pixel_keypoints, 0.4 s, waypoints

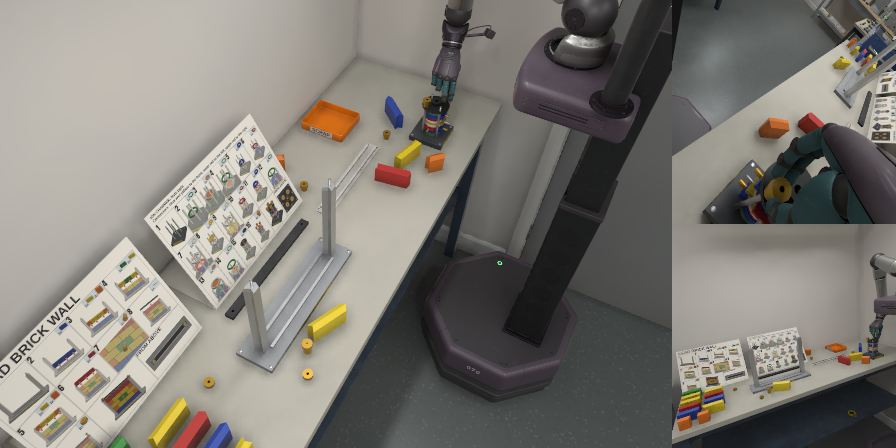R 341 -395 1796, 0 65 76, -25 74 -63, 19, tips 15 32 124, 24 65 125, 6 66 125, -10 40 65, -21 39 59. Base. Camera 1258, 0 -65 -76

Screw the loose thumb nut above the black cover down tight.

R616255500611303497609309503t501512496i499492498m500493497r500500495l501500496
